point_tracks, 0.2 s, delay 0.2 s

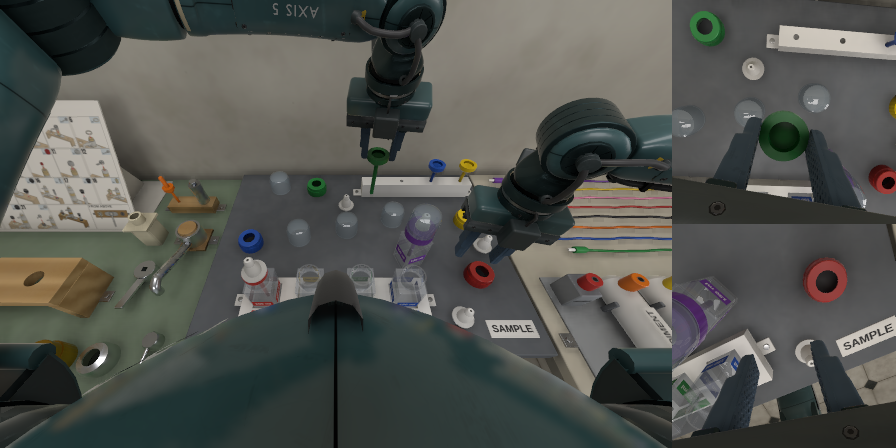R 237 47 398, -1 62 79, 97 19 -14, 45. L 76 -130 426, 4 40 92, 99 12 -10, 38. Base. Head 0 52. Camera 480, 0 -62 -79
0: (522.2, 201.4, 0.304)
1: (457.0, 247.0, 0.403)
2: (498.0, 255.0, 0.394)
10: (389.3, 89.0, 0.316)
11: (394.5, 152.0, 0.424)
12: (361.5, 148.8, 0.429)
base: (0.000, 0.000, 0.000)
head: (-0.001, 0.906)

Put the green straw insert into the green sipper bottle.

0: (537.5, 188.4, 0.367)
1: (478.0, 228.9, 0.469)
2: (514.3, 239.2, 0.454)
10: (389.9, 114.4, 0.243)
11: (392.9, 182.3, 0.351)
12: (357.2, 180.1, 0.354)
head: (-0.003, 0.905)
